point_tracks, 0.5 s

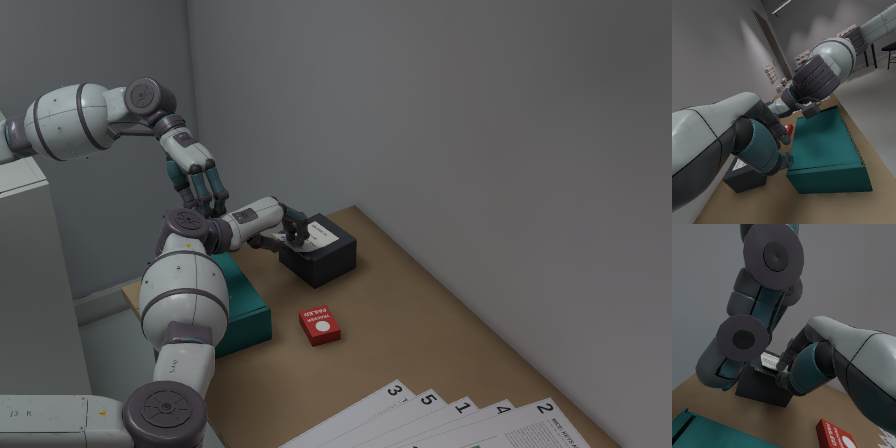R -97 34 1889, 45 45 77, 73 -68 -3, 5, tips 22 48 152, 30 70 155, 6 77 154. L -257 -19 1870, 20 95 25, -68 -5 73, 15, tips 22 -40 153, 30 -75 155, 6 -76 154. Base. Camera 1235, 0 -81 -59
0: (253.3, 212.2, 1.796)
1: (280.4, 244.9, 1.889)
2: (289.8, 236.2, 1.888)
3: (0.022, 0.048, 0.152)
4: (0.030, 0.070, 0.155)
5: (0.006, 0.077, 0.154)
10: (186.6, 152.7, 1.840)
11: (196.1, 212.6, 1.883)
12: (206.5, 213.5, 1.858)
13: (0.022, -0.040, 0.153)
14: (0.030, -0.075, 0.155)
15: (0.006, -0.076, 0.154)
base: (0.000, 0.000, 0.000)

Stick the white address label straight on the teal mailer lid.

0: (244.7, 183.4, 1.748)
1: (273.8, 217.4, 1.842)
2: (281.6, 210.3, 1.841)
3: (0.022, 0.051, 0.152)
4: (0.029, 0.065, 0.153)
5: (0.006, 0.075, 0.154)
10: (186.1, 152.4, 1.839)
11: (195.6, 212.4, 1.882)
12: (206.1, 213.2, 1.857)
15: (0.005, -0.076, 0.154)
